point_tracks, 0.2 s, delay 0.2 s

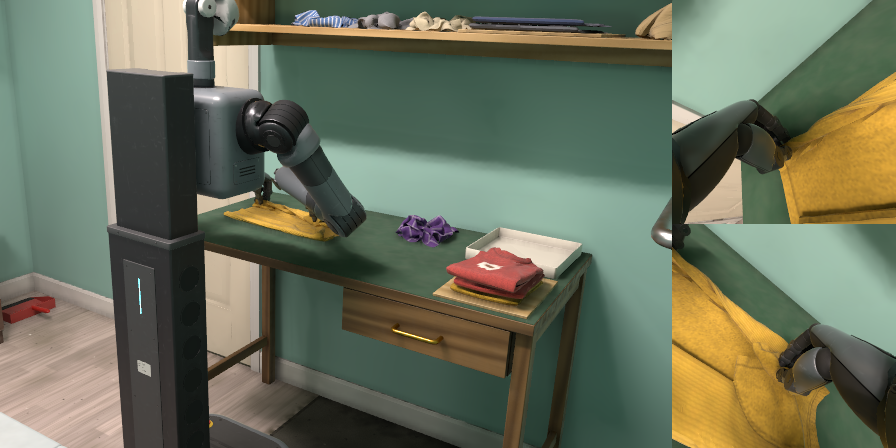R -66 -20 2125, -3 95 30, 54 -24 81, 0, tips 18 46 121, 25 59 125, 6 56 124, -13 52 121. L -260 -81 2329, -3 96 29, -56 23 -80, 0, tips 17 -43 121, 25 -58 124, 6 -58 124, -13 -53 121. Base. Camera 637, 3 -96 -29
0: (315.2, 180.2, 2.088)
1: (312.5, 217.6, 2.116)
2: (316.1, 216.2, 2.133)
3: (0.018, 0.046, 0.121)
4: (0.025, 0.059, 0.125)
5: (0.006, 0.056, 0.124)
6: (-0.013, 0.052, 0.121)
10: (260.7, 166.3, 2.294)
11: (258.8, 200.5, 2.321)
12: (262.5, 199.4, 2.337)
13: (0.017, -0.043, 0.121)
14: (0.025, -0.058, 0.124)
15: (0.006, -0.058, 0.124)
16: (-0.013, -0.053, 0.121)
base: (0.000, 0.000, 0.000)

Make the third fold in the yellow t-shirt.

0: (316.5, 179.9, 2.095)
1: (310.9, 217.5, 2.112)
2: (316.2, 216.4, 2.134)
3: (0.017, 0.034, 0.124)
4: (0.025, 0.059, 0.124)
5: (0.006, 0.060, 0.125)
6: (-0.014, 0.059, 0.120)
10: (262.3, 166.1, 2.302)
11: (258.1, 200.6, 2.319)
12: (263.1, 199.6, 2.341)
13: (0.017, -0.034, 0.123)
14: (0.025, -0.059, 0.125)
15: (0.006, -0.060, 0.124)
16: (-0.014, -0.060, 0.121)
